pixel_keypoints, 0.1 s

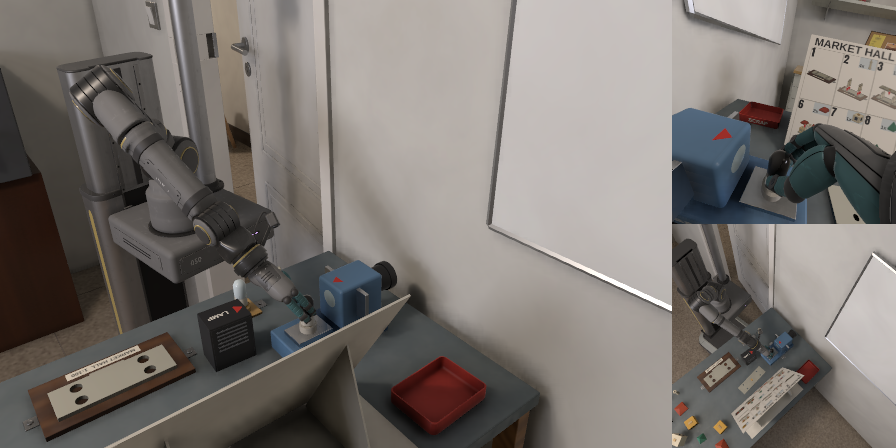R -54 151 1010, 51 61 60, 44 41 -80, 17, tips 13 25 104, 18 55 105, 4 54 105. Base. Camera 700, -3 -88 -47

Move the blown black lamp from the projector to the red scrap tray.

R430565498467617493471626504t503528488i499481492m500488495 B500500500
